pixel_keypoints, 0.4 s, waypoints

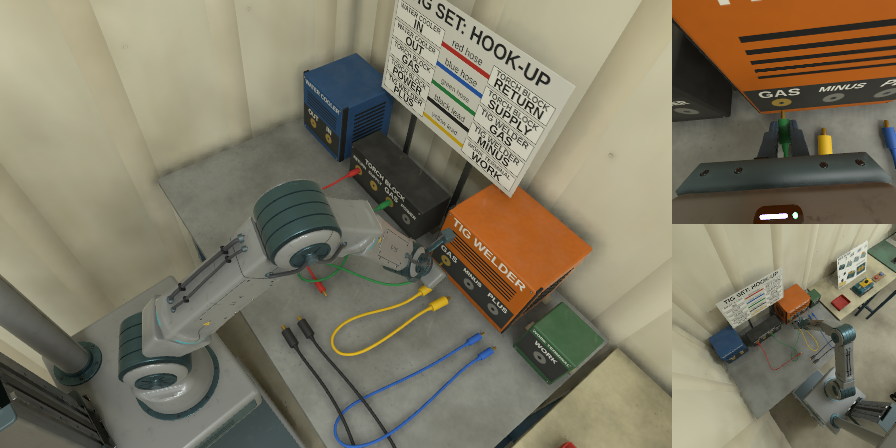R 234 105 1084, 46 18 87, 58 69 -44, 15. Base. Camera 1852, 5 -58 -81

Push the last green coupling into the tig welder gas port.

R586552506597556502603565508
